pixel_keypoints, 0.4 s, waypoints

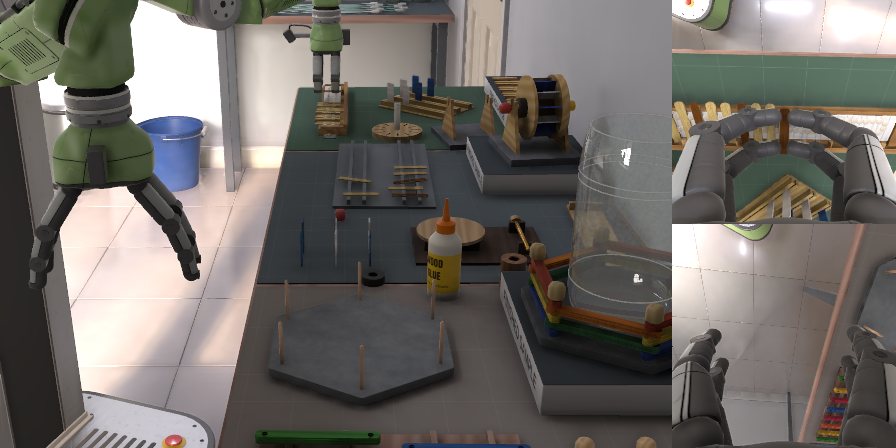R -219 40 877, 1 92 38, 99 -5 10, 126, tips 18 -74 147, 18 74 147, -18 74 147, -18 -74 147. L -19 -282 1883, 1 92 39, 2 -39 92, 5, tips 18 11 131, 18 -10 131, -18 -10 131, -18 11 131. Base. Camera 503, -1 -92 -39

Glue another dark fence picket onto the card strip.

R269387500 L492234504492316502492319506t500497498i500506497m500506496r500494497 B500500500
